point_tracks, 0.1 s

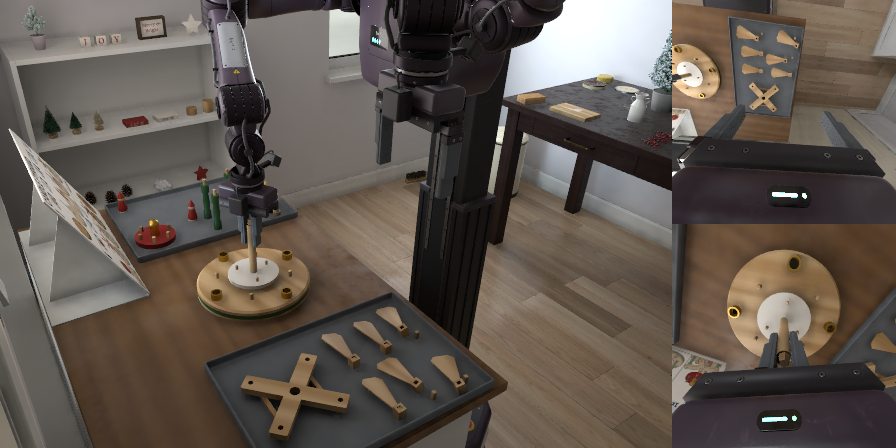R -175 30 1187, -2 86 51, 90 23 -37, 15. L 99 -70 753, -2 87 50, 56 43 -71, 110. Base. Camera 747, 2 -87 -50
0: (246.6, 185.2, 1.126)
1: (243.0, 235.4, 1.193)
2: (257.4, 239.6, 1.180)
10: (419.7, 78.1, 0.693)
11: (445.7, 188.2, 0.707)
12: (380.7, 152.4, 0.799)
base: (0.000, 0.000, 0.000)

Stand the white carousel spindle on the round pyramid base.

0: (246.7, 187.4, 1.128)
1: (246.2, 238.3, 1.192)
2: (254.3, 240.7, 1.185)
10: (419.9, 78.2, 0.693)
11: (445.8, 188.3, 0.707)
12: (380.8, 152.5, 0.800)
